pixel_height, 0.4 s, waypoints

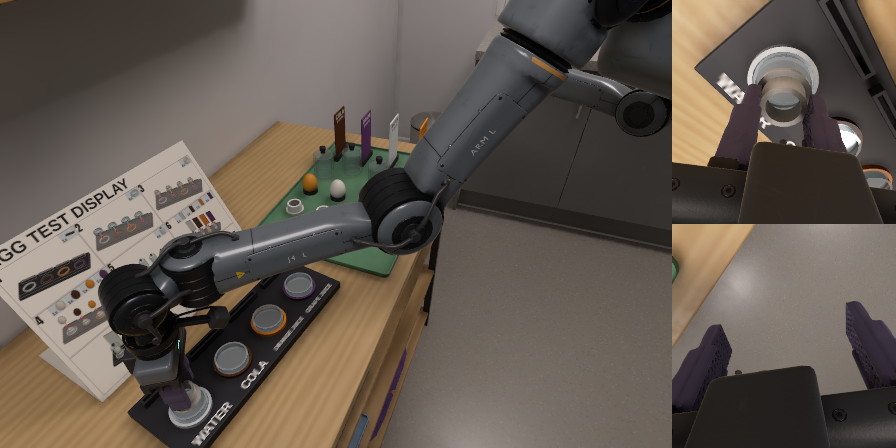R 402 588 1116, 0 100 0, 90 0 44, 94. L -266 602 354, 0 100 1, -18 -1 98, 36. Base. Camera 680, -3 63 78, 100 4 0

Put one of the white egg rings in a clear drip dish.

R484133092 L181390073500500500495 B500500500
